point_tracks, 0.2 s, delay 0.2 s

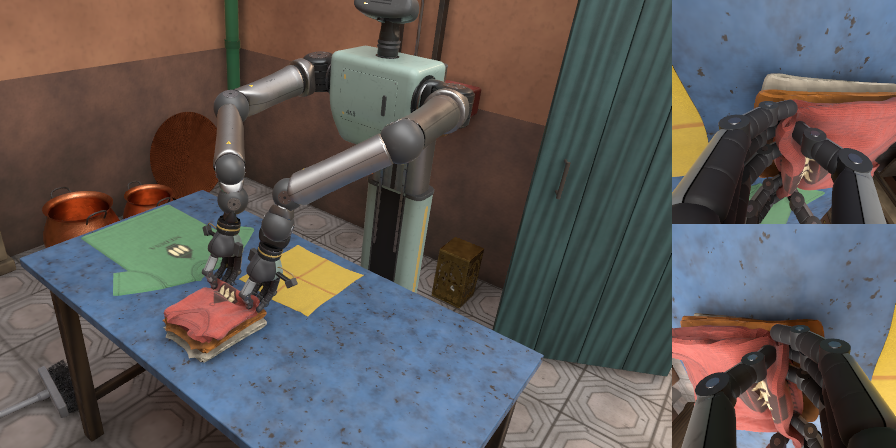R -309 154 1424, -22 92 31, 61 -12 78, 5, tips 0 -16 144, 23 -3 144, 0 7 149, -23 1 146. L -208 197 1363, -31 84 45, -59 20 -78, 5, tips 0 15 144, 23 3 145, 0 -7 148, -23 0 146. Base. Camera 1716, 6 -87 -48
0: (225.2, 239.8, 1.387)
1: (214.6, 282.2, 1.415)
2: (221.9, 280.3, 1.434)
3: (0.000, -0.016, 0.144)
4: (0.023, -0.003, 0.144)
5: (0.000, 0.007, 0.149)
6: (-0.023, 0.001, 0.146)
10: (265.0, 262.5, 1.310)
11: (249.6, 302.1, 1.354)
12: (256.5, 299.1, 1.373)
13: (0.000, 0.015, 0.144)
14: (0.023, 0.003, 0.145)
15: (0.000, -0.007, 0.148)
16: (-0.023, 0.000, 0.146)
base: (0.000, 0.000, 0.000)

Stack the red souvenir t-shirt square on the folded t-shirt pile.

0: (227.3, 239.5, 1.393)
1: (216.7, 281.7, 1.420)
2: (222.5, 280.3, 1.436)
3: (0.000, -0.005, 0.140)
5: (0.000, -0.004, 0.144)
6: (-0.023, -0.002, 0.143)
10: (267.1, 261.8, 1.316)
11: (251.7, 301.2, 1.360)
12: (257.3, 298.9, 1.375)
13: (0.000, 0.005, 0.140)
14: (0.023, 0.005, 0.144)
15: (0.000, 0.002, 0.143)
16: (-0.023, 0.004, 0.144)
